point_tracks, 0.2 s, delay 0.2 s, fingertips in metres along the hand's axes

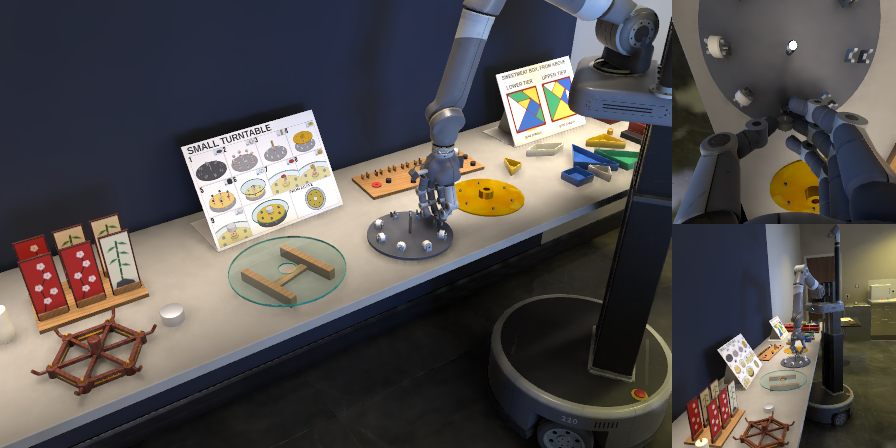R 288 -38 1768, 3 85 53, -41 -47 78, 19, tips 0 -21 175, 30 15 177, 0 21 178, -30 14 176. Base. Camera 972, -4 -85 -53
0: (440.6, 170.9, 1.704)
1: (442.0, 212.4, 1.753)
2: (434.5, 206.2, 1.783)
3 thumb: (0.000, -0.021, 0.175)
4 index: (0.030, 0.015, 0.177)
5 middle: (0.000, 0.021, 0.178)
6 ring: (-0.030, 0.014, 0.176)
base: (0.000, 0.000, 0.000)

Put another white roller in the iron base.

0: (440.2, 177.6, 1.715)
1: (440.0, 217.5, 1.769)
2: (435.5, 213.6, 1.787)
3 thumb: (0.000, -0.014, 0.173)
5 middle: (0.000, 0.011, 0.175)
